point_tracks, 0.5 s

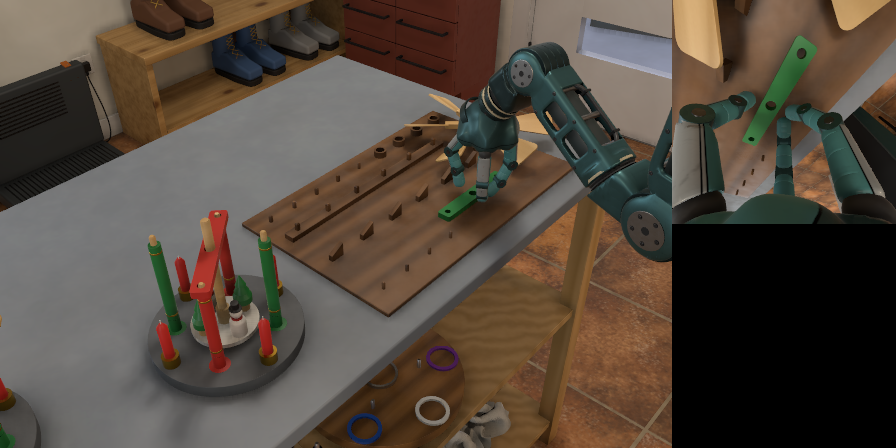R 240 -57 1146, 5 80 60, 71 39 -58, 28, tips 0 -46 153, 9 5 153, -9 5 153. Base. Camera 690, -5 -80 -60
0: (487.9, 123.3, 1.073)
1: (470.0, 182.8, 1.160)
2: (494.8, 193.7, 1.132)
3: (0.000, -0.046, 0.153)
4: (0.009, 0.005, 0.153)
5: (-0.009, 0.005, 0.153)
base: (0.000, 0.000, 0.000)

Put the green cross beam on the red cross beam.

0: (487.2, 128.3, 1.078)
1: (474.8, 189.6, 1.159)
2: (488.4, 195.6, 1.143)
3: (0.000, -0.040, 0.152)
4: (0.004, 0.003, 0.152)
5: (-0.004, 0.003, 0.153)
